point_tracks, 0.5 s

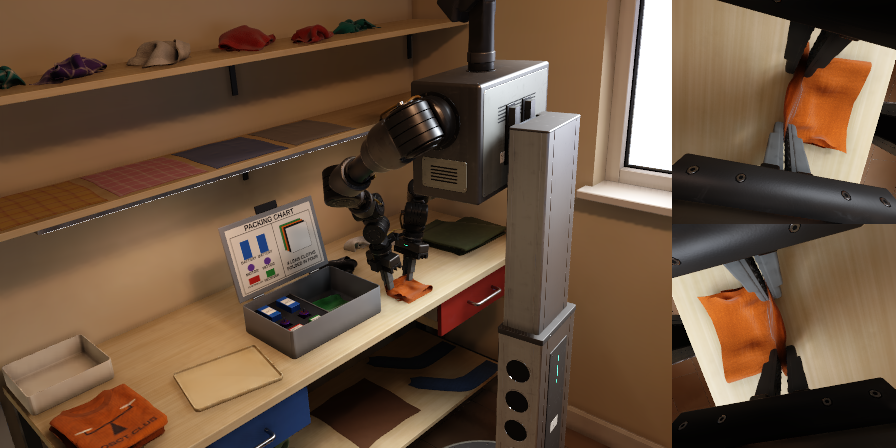R 234 170 2089, -10 97 22, -64 -23 73, 9. L 169 194 2042, 22 86 46, 63 23 -74, 4. Base. Camera 1746, -7 -93 -36
0: (411.2, 239.7, 2.064)
1: (409.7, 276.4, 2.079)
2: (403.3, 273.9, 2.100)
10: (380.9, 252.2, 1.987)
11: (390.6, 284.9, 2.033)
12: (385.4, 282.6, 2.051)
base: (0.000, 0.000, 0.000)

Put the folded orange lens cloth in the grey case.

0: (415.5, 217.2, 2.007)
1: (413.2, 254.9, 2.025)
2: (407.7, 252.8, 2.043)
10: (384.2, 229.5, 1.929)
11: (394.1, 263.6, 1.976)
12: (388.3, 261.2, 1.995)
